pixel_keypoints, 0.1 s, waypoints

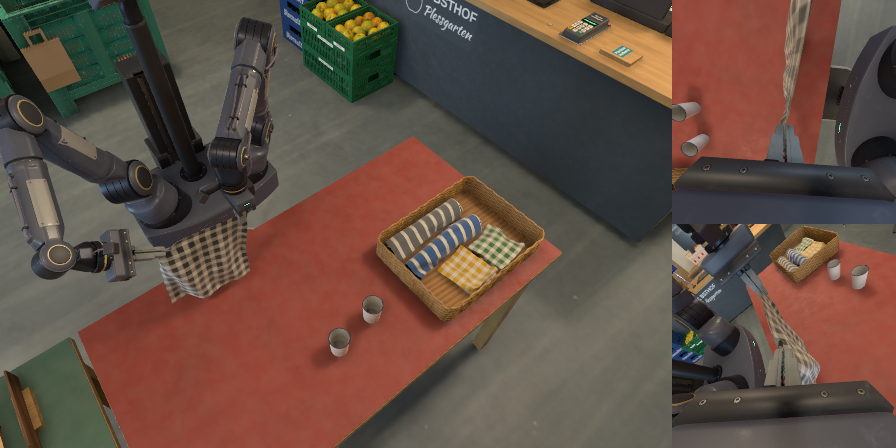R -428 69 1074, 66 -2 75, 26 94 -20, 2. L -249 -16 1163, -3 62 78, -60 -64 49, 2. Base. Camera 1216, -1 -59 -80

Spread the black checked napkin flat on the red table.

R271545523321529521323545520 L393439513399479516404489513 B499500500
